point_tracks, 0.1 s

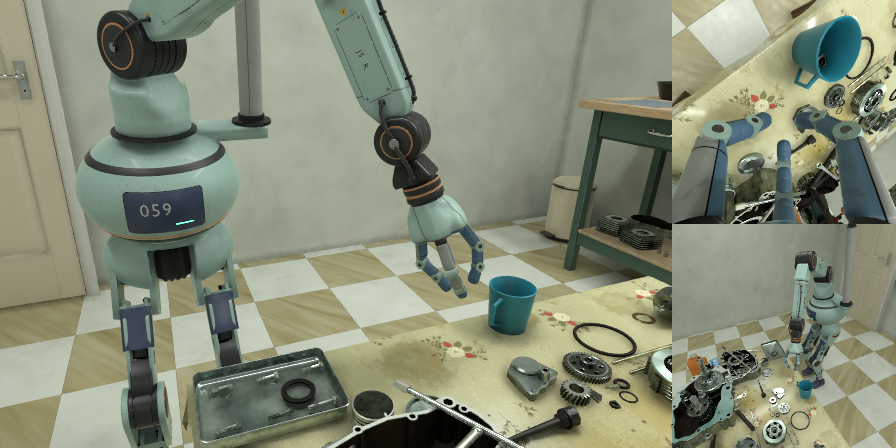R 200 95 751, 39 90 20, 68 -14 -72, 34, tips 0 -25 146, 21 12 146, -22 12 147. Camera 474, 0 -93 -36
0: (432.4, 214.9, 0.727)
1: (444.3, 282.5, 0.770)
2: (473.2, 280.8, 0.732)
3: (0.000, -0.025, 0.146)
4: (0.021, 0.012, 0.146)
5: (-0.022, 0.012, 0.147)

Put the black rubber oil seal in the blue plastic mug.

0: (411.6, 218.8, 0.703)
1: (418.1, 289.0, 0.748)
2: (448.1, 289.5, 0.711)
5: (-0.022, 0.013, 0.147)
